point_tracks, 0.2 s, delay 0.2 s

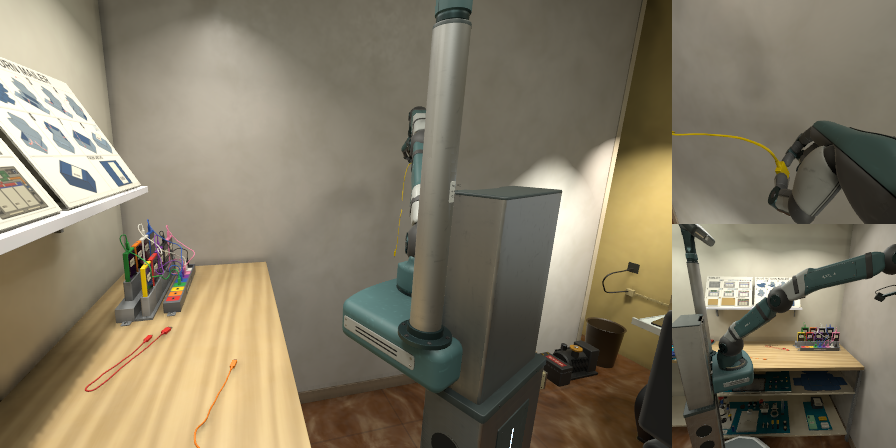R 349 -263 1427, 49 75 44, -49 -19 85, 4, tips 17 33 107, 18 60 108, 7 45 62. Base. Camera 501, 3 -98 -20
0: (404.3, 138.6, 1.374)
1: (417.2, 162.6, 1.417)
2: (413.3, 162.4, 1.438)
3: (0.017, 0.033, 0.107)
4: (0.018, 0.060, 0.108)
5: (0.007, 0.045, 0.062)
base: (0.000, 0.000, 0.000)

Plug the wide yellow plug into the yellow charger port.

0: (404.2, 138.7, 1.374)
1: (416.8, 162.6, 1.419)
2: (413.6, 162.4, 1.436)
3: (0.017, 0.039, 0.104)
4: (0.019, 0.054, 0.104)
